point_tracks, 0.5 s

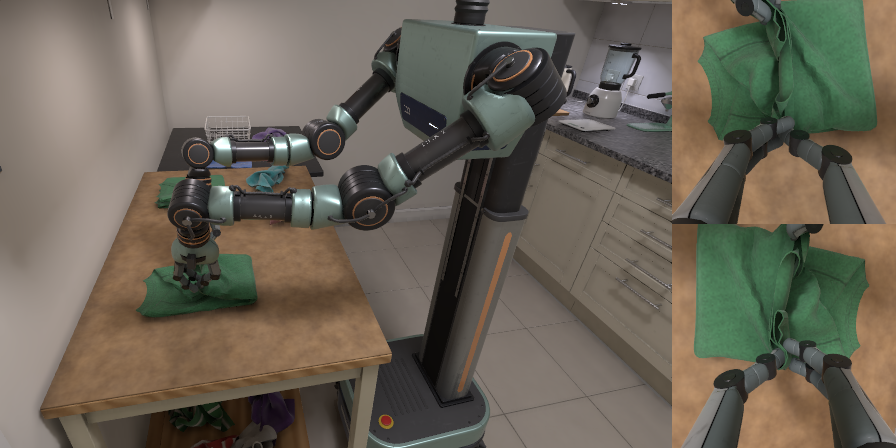R -337 59 982, -5 97 24, -90 6 -44, 0, tips 0 -6 146, 12 7 148, -12 12 145. L -301 129 863, -18 70 69, 98 10 15, 0, tips 0 2 144, 12 3 144, -12 -7 146. Base. Camera 632, 5 -86 -50
0: (198.2, 199.5, 0.954)
1: (204.1, 246.4, 0.987)
2: (195.7, 247.2, 0.978)
3: (0.000, -0.006, 0.146)
4: (0.012, 0.007, 0.148)
5: (-0.012, 0.012, 0.145)
10: (194.3, 246.0, 0.780)
11: (202.7, 282.3, 0.864)
12: (193.3, 281.6, 0.861)
13: (0.000, 0.002, 0.144)
14: (0.012, 0.003, 0.144)
15: (-0.012, -0.007, 0.146)
base: (0.000, 0.000, 0.000)

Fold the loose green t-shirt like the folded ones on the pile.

0: (199.0, 199.0, 0.954)
1: (204.5, 246.0, 0.986)
2: (196.1, 246.7, 0.977)
3: (0.000, 0.007, 0.139)
4: (0.012, -0.008, 0.142)
5: (-0.012, 0.007, 0.144)
10: (195.4, 245.5, 0.779)
11: (203.5, 281.9, 0.864)
12: (194.1, 281.2, 0.861)
13: (0.000, -0.021, 0.128)
14: (0.012, 0.019, 0.134)
15: (-0.012, 0.016, 0.135)
base: (0.052, -0.002, 0.000)
